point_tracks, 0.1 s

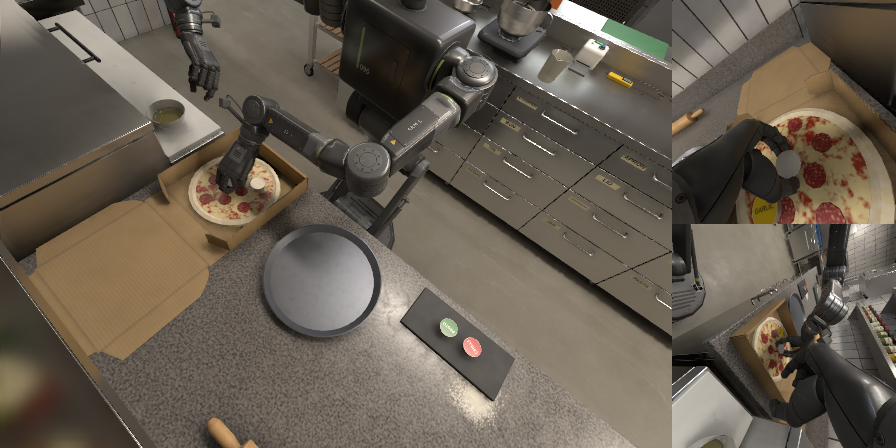R -376 -366 876, -41 78 48, 80 56 -22, 21, tips 15 22 124, 15 72 125, 6 43 75, -10 40 66, -21 39 60. L -286 -118 883, -20 46 86, 52 -70 49, 36, tips 15 -19 125, 24 -72 125, 6 -70 125, -10 -40 62, -22 -39 57. Base. Camera 765, 12 -51 -85
0: (208.9, 45.9, 0.819)
1: (194.2, 87.6, 0.881)
2: (204.6, 94.5, 0.872)
3: (0.015, 0.022, 0.124)
4: (0.015, 0.072, 0.125)
5: (0.006, 0.043, 0.075)
6: (-0.010, 0.040, 0.066)
7: (-0.021, 0.039, 0.060)
10: (229.1, 152.9, 0.779)
11: (239.5, 174.7, 0.897)
12: (225.9, 187.3, 0.869)
13: (0.015, -0.019, 0.125)
14: (0.024, -0.072, 0.125)
15: (0.006, -0.070, 0.125)
16: (-0.010, -0.040, 0.062)
17: (-0.022, -0.039, 0.057)
base: (0.000, 0.000, 0.000)

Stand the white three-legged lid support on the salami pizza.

0: (209.0, 45.9, 0.819)
1: (194.2, 87.6, 0.881)
2: (204.6, 94.5, 0.872)
5: (0.007, 0.043, 0.074)
10: (229.1, 152.8, 0.779)
11: (237.8, 176.3, 0.893)
12: (227.7, 185.6, 0.873)
13: (0.016, -0.023, 0.125)
14: (0.023, -0.069, 0.125)
15: (0.006, -0.069, 0.125)
17: (-0.021, -0.039, 0.058)
